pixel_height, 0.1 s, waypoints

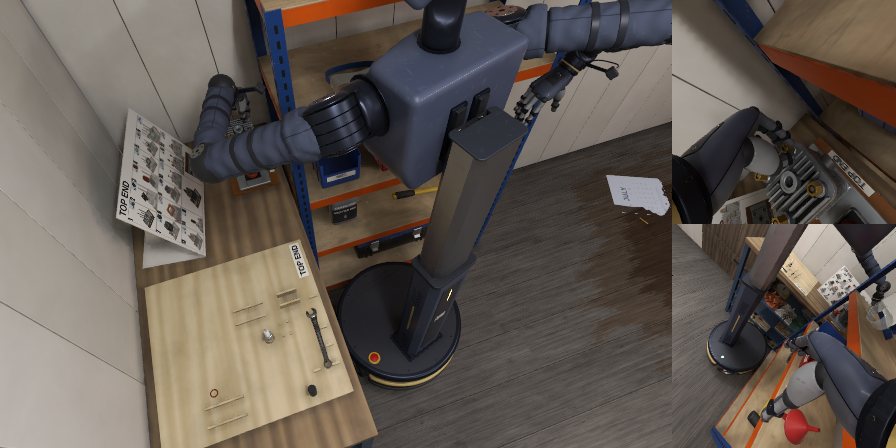R 570 893 964, 0 100 0, -88 0 -47, 96, tips 15 -12 123, 21 106 124, 4 106 125, -13 107 122, -28 104 102. L -332 950 1060, 0 100 -1, 7 -1 -100, 5, tips 16 -35 124, 24 -55 126, 6 -55 124, -10 -40 63, -21 -40 57. Base. Camera 1135, -3 83 55, 100 4 0

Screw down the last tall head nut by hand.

R538114242500499500500t500500500i500500500m500500500r500500500 L244115186501508500495t502476490i497514494m499509495r500500498l500500499 B500500500
